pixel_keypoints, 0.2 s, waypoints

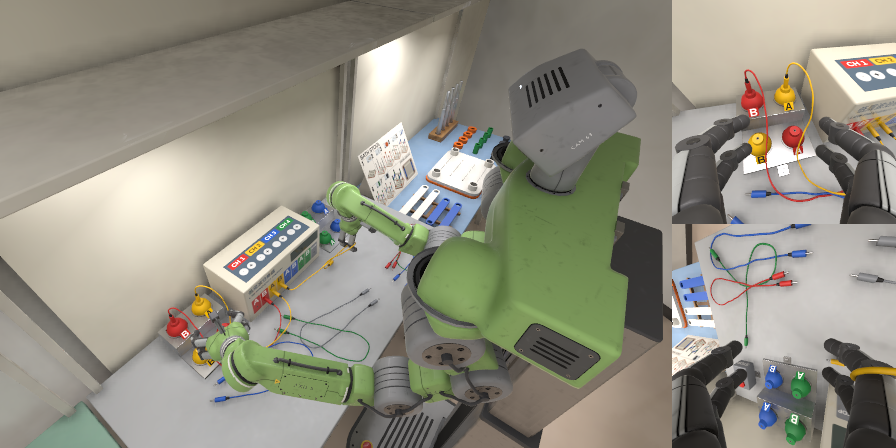R 77 33 1166, 23 43 88, -56 79 -24, 91, tips 19 -54 146, 18 53 147, -18 54 147, -18 -54 147. L -308 273 889, -53 -3 85, 77 -43 47, 77, tips 18 47 147, 18 -46 147, -18 -46 147, -18 47 147. Base. Camera 977, 3 -73 -68

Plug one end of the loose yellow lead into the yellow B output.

R517488508531495510511537498t500493500i500510500m500507500r500493500 L394677500399638502363672498t500501499i500500500m500500500r500500500 B500500500
